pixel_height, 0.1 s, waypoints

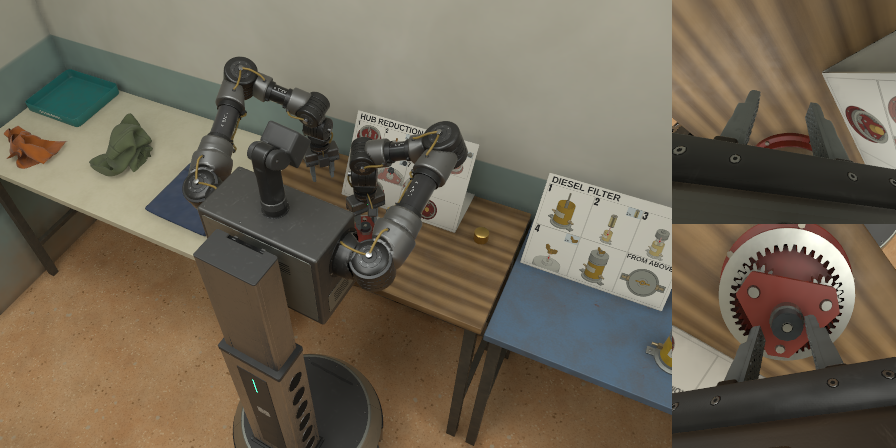R 8 1451 1283, 0 100 0, -90 0 -43, 44. L -130 1435 1485, 0 100 0, 95 0 30, 50. Base. Camera 1565, -5 75 66, 100 6 0

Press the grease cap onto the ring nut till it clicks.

R377217133500500500523 L322174131500500499500
